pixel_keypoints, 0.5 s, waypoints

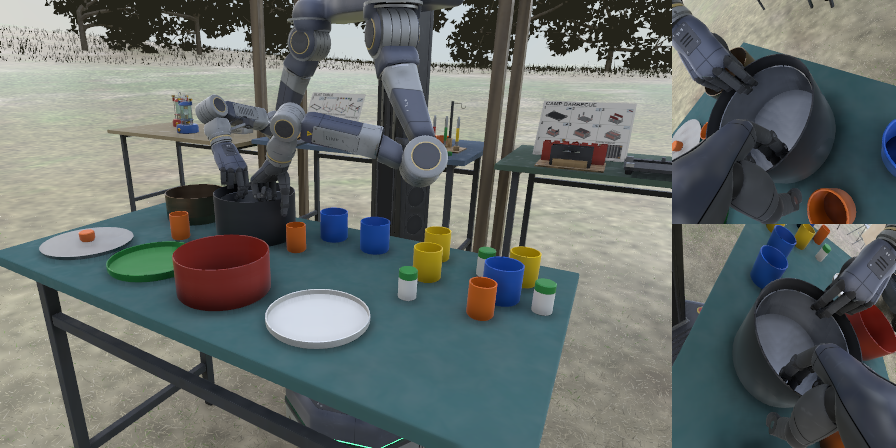R -283 -91 1298, -9 90 43, 63 39 -68, 29, tips 15 24 124, 23 69 125, 6 69 125, -10 40 66, -22 39 60. L -142 -35 1133, 9 97 21, 62 11 -78, 29, tips 15 -24 124, 22 -69 125, 6 -69 125, -10 -40 66, -21 -39 60. Base. Camera 426, 0 -95 -32

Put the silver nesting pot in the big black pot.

R401396495398452492403459501t500500500i497476492m500491497r500500500l500501500 L433410510443483513436481502t500500500i499520494m500513495r500500501l500500500 B500500500
